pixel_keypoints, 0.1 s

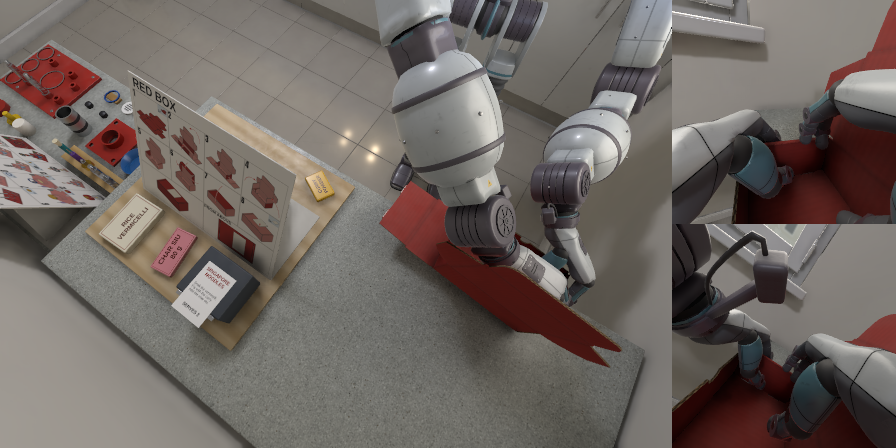R 377 144 679, 20 50 84, 77 45 -45, 74, tips 21 13 153, 30 113 154, 6 102 154. L 440 159 730, -35 75 55, -81 -55 23, 2, tips 25 -50 151, 32 -73 154, 7 -71 153. Base. Camera 1620, -2 -37 -93

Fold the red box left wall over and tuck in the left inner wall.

R701577517661591510698622527t500500500i500477501m500500500 L736555518692607517698613519t501472487i498523490m500509496 B500500500
